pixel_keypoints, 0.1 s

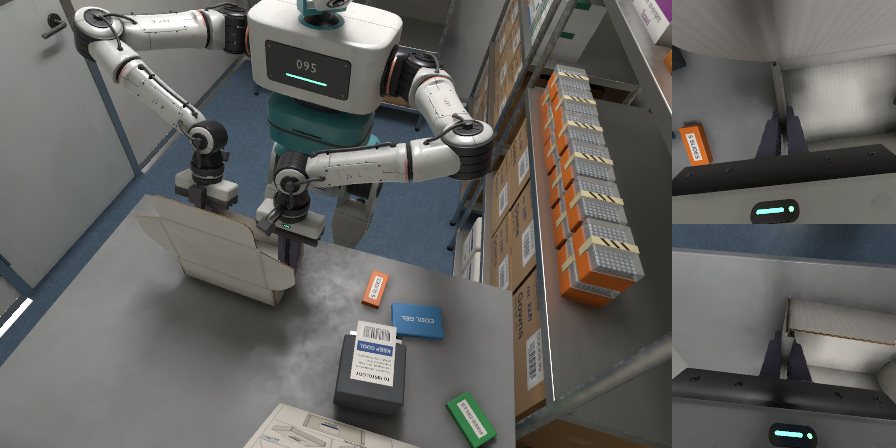R -310 45 934, -18 86 47, 94 30 -17, 9. L -105 100 874, -11 73 67, -94 -30 17, 9. Base. Camera 786, 7 -64 -77

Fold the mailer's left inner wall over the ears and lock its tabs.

R371460501366525501372529503 L455511508448566506457572508 B500500500
